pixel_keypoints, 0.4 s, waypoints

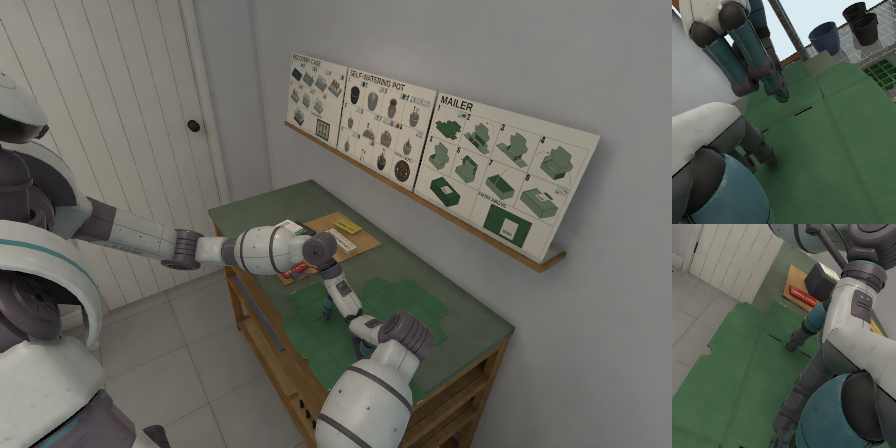R 68 339 947, -2 79 61, -43 -56 71, 0, tips 21 48 153, 25 69 155, 8 54 86. L 25 307 1078, 2 84 54, -69 -38 61, 86, tips 21 16 150, 22 -127 154, 9 -55 93. Base. Camera 866, -1 -84 -55

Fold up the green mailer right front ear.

R527693426524740436516705462t500467501i496531500m500500507 L507617509496648504518674514t499493501i500514503m500500500 B500500500
